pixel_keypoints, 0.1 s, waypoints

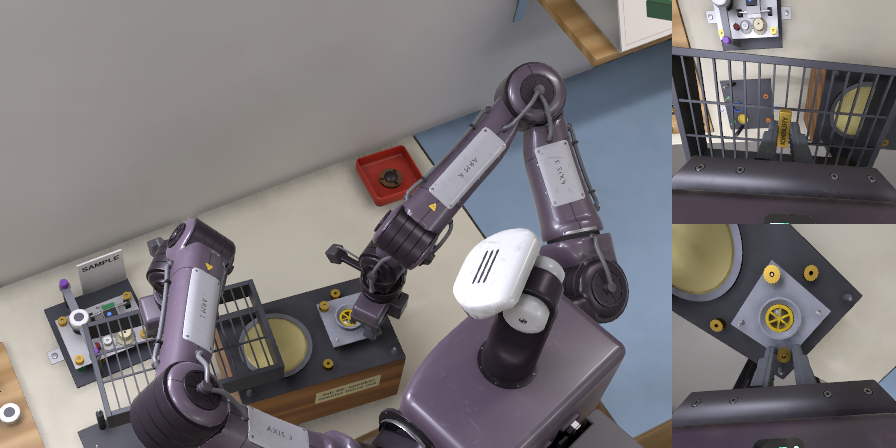R 63 170 1877, -6 57 82, 46 -71 53, 21. L -242 183 1760, -6 58 82, 94 -24 24, 14. Base. Camera 1802, 7 -57 -82

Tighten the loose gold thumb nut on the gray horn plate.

R539592500527663500537634500 L343611499353668498341674500 B500500500
